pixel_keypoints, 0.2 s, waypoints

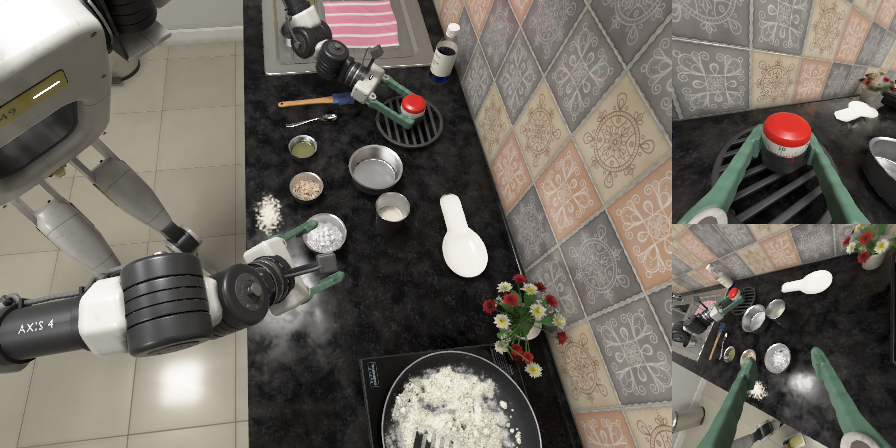R -27 50 701, 40 -16 90, 46 89 -5, 84. L 200 -289 1065, 84 54 4, -48 78 -41, 58. Camera 1761, 2 -45 -89

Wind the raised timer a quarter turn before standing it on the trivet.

R447570500 L537300507569350509580323505
